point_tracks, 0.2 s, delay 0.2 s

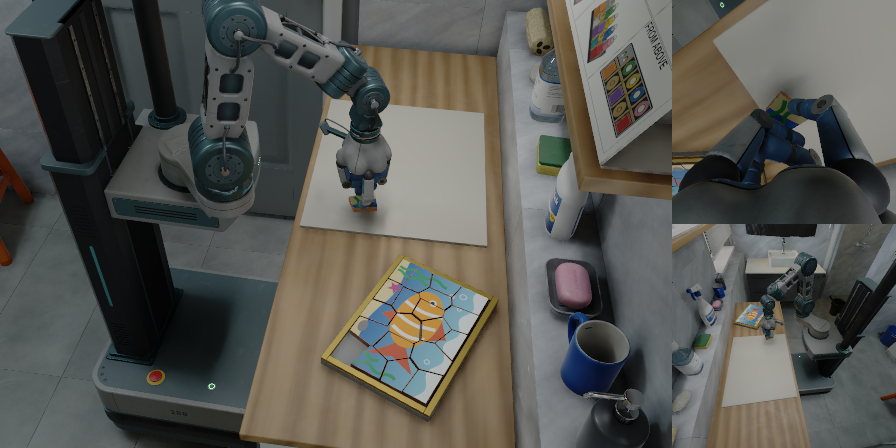R 54 -62 1445, -2 70 71, 98 -12 14, 0, tips 0 22 127, 20 0 160, 0 -18 94, -20 0 160. Base. Camera 1047, 2 -71 -71
0: (363.3, 149.5, 1.359)
1: (356.1, 194.3, 1.444)
2: (365.3, 193.2, 1.446)
3: (0.000, 0.022, 0.127)
4: (0.020, 0.000, 0.160)
5: (0.000, -0.018, 0.094)
6: (-0.020, 0.000, 0.160)
base: (0.000, 0.000, 0.000)

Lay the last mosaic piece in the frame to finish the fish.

0: (369.5, 192.9, 1.270)
1: (361.9, 239.2, 1.352)
2: (370.9, 236.2, 1.358)
3: (0.000, 0.028, 0.121)
4: (0.007, 0.000, 0.154)
5: (0.000, -0.023, 0.093)
6: (-0.006, 0.000, 0.154)
